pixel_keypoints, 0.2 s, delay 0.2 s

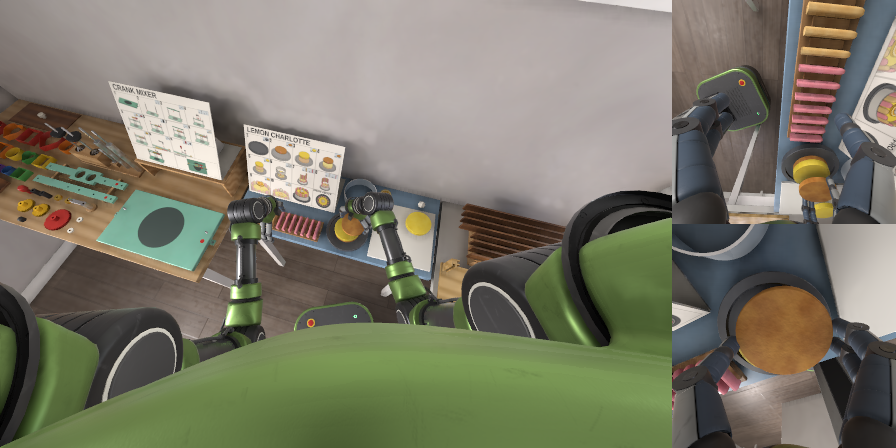R 75 -6 942, 1 42 91, 82 51 -24, 98, tips 0 -58 146, 12 57 146, -12 57 147. L -227 -1 870, 0 42 91, 29 -87 40, 116, tips 0 67 145, 12 -66 146, -12 -66 146. Base. Camera 933, 0 -42 -91

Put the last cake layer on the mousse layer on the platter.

R512479498500491494521508502t500502500i500496501m500497500 L431475500447474502431524497t500500500i500500500m500500500 B500500500
